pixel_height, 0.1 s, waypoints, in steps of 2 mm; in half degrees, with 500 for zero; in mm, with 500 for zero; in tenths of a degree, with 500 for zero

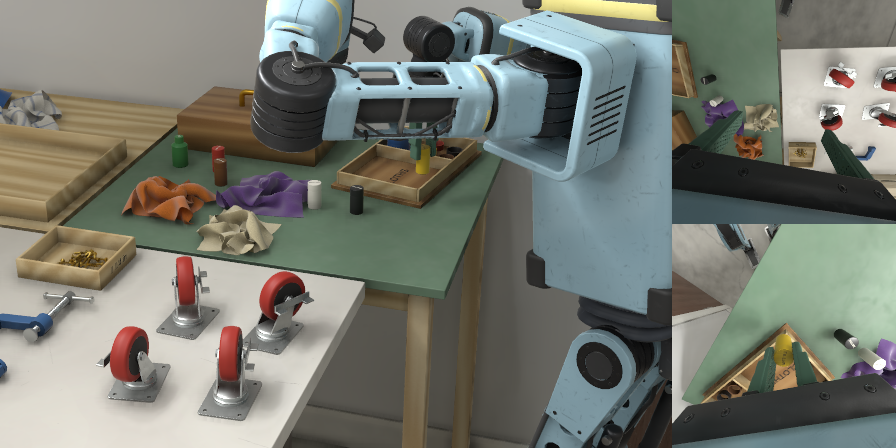R 164 777 1883, -1 100 -1, -84 -1 -55, 23. L -36 593 1597, -12 99 8, -51 1 -86, 110. Base. Camera 1748, 0 44 90, 100 -1 0

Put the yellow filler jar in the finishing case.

R424132485501511500491 L309109577 B500499500
